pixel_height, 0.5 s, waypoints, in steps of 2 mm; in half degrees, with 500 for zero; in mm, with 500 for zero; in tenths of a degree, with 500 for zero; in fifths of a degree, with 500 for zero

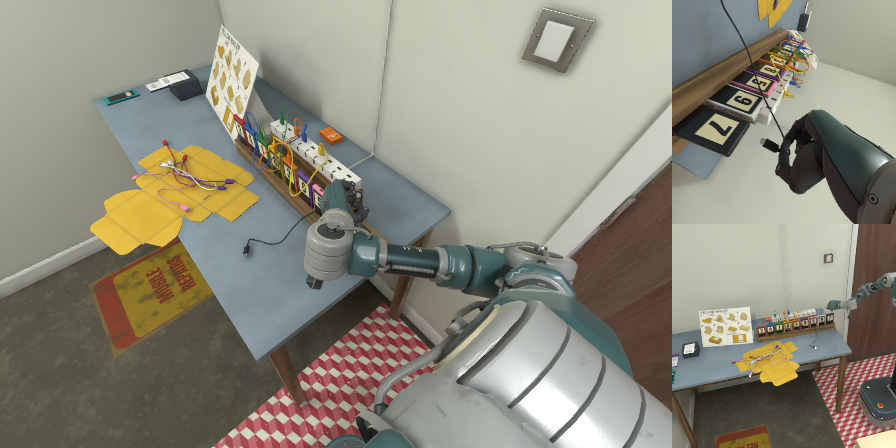R 53 486 460, 70 42 58, -63 0 77, 0, tips 17 38 107, 19 51 108, 6 45 63, -10 43 56, -22 41 51. Base. Head -39 50. Camera 1508, 0 77 64, 100 0 0

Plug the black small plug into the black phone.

R363207501505499493500t502509495i502492495m500500501r500501499l500501500 B500500500
